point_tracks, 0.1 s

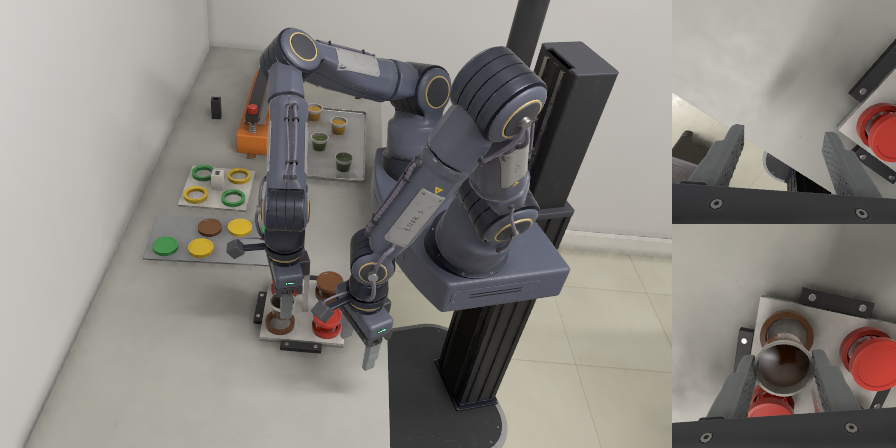R -101 148 1174, -7 76 64, -25 -64 73, 47. L 38 218 1088, -8 76 65, -48 -60 64, 66. Base. Camera 962, 8 -76 -65
0: (283.3, 254.5, 1.096)
1: (285.5, 313.4, 1.149)
2: (279.0, 287.8, 1.198)
10: (363.9, 300.2, 1.010)
11: (344.4, 328.8, 1.116)
12: (369.2, 364.2, 1.061)
base: (0.000, 0.000, 0.000)

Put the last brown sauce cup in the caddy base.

0: (283.2, 253.6, 1.098)
1: (285.3, 312.1, 1.151)
2: (279.0, 287.4, 1.199)
10: (363.9, 299.7, 1.011)
11: (344.4, 328.3, 1.116)
12: (369.1, 363.6, 1.061)
